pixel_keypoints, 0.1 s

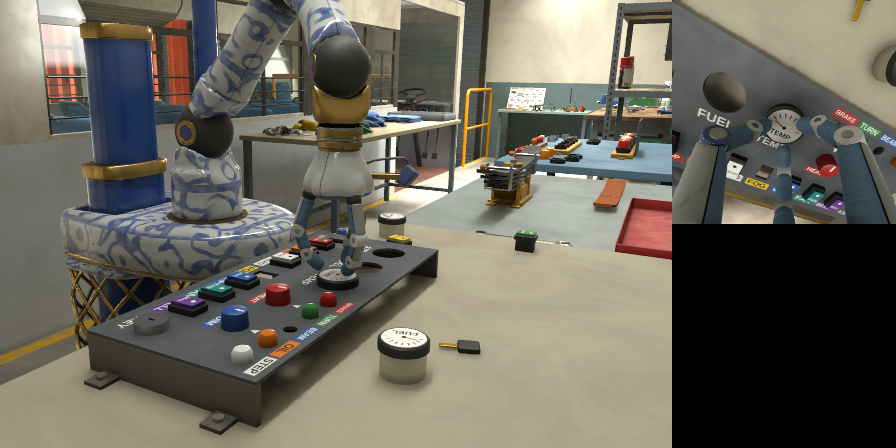R 2 48 795, -1 97 25, -51 21 -84, 34, tips 0 -25 146, 22 13 146, -22 13 146. Base. Camera 322, 1 -97 -24

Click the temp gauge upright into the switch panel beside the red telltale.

R501421501509546498491560505t500504500i497498500m503498500
